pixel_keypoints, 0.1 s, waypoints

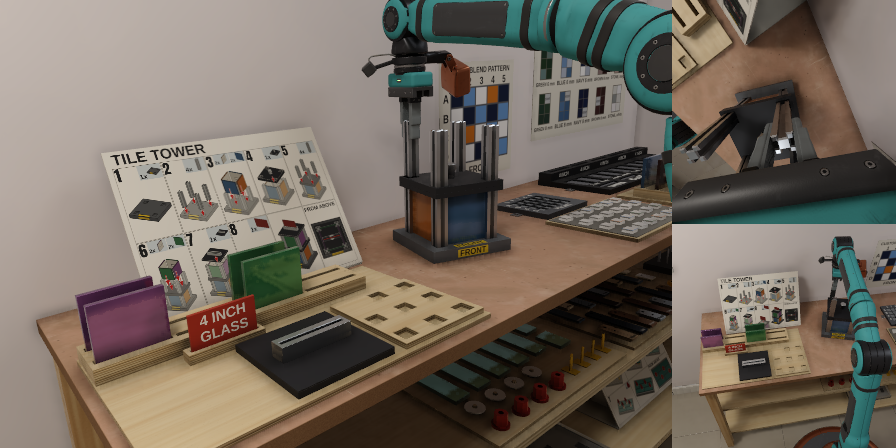R 157 -192 1135, 6 96 27, -34 -23 91, 24. Base. Camera 371, -5 -96 -27

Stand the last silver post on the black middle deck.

R572284503575372513571371493 B500499500
